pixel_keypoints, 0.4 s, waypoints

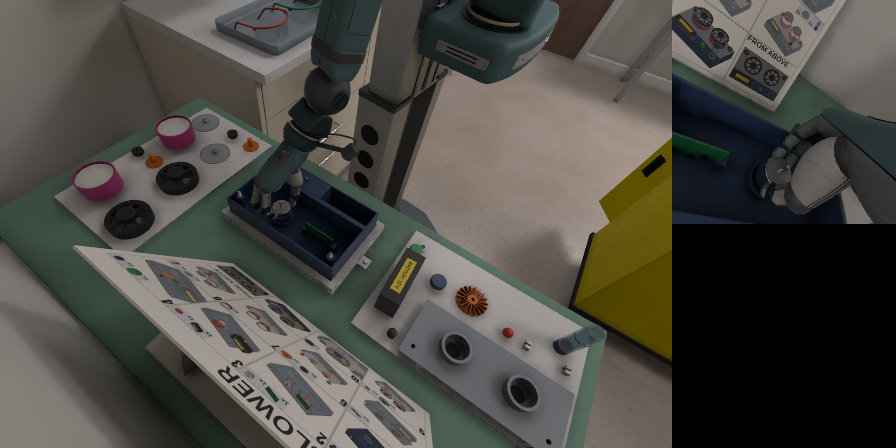R -108 -36 641, -4 59 81, -83 43 -35, 29, tips 15 26 124, 24 69 126, 6 70 125. Base. Camera 563, 6 -58 -81

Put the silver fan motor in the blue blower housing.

R439411514453472508438482516t501513497i499493499m500494498 B500500500
